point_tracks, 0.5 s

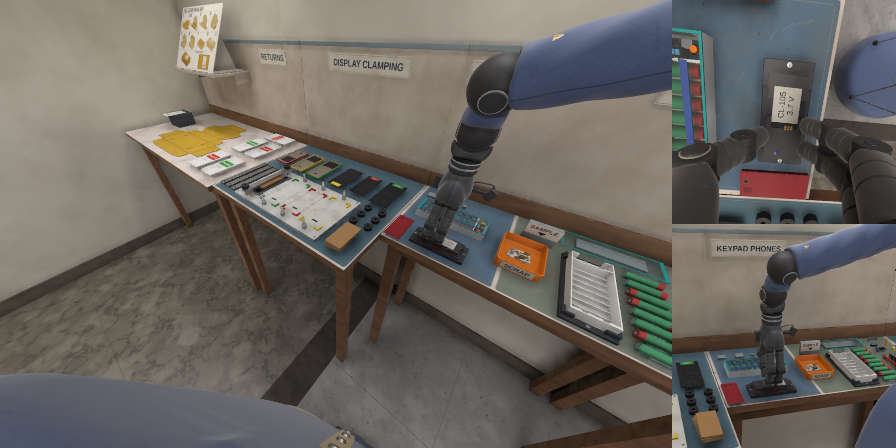R 282 16 619, -1 77 64, -61 50 -62, 34, tips 0 -29 177, 15 27 178, -15 27 178. Camera 471, 0 -76 -65
0: (452.1, 191.5, 0.542)
1: (440.2, 223.9, 0.635)
2: (433.9, 234.1, 0.602)
3: (0.000, -0.029, 0.177)
4: (0.015, 0.027, 0.178)
5: (-0.015, 0.027, 0.178)

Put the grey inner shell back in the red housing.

0: (451.6, 194.7, 0.547)
1: (440.3, 226.5, 0.639)
2: (433.0, 236.5, 0.607)
4: (0.015, 0.028, 0.178)
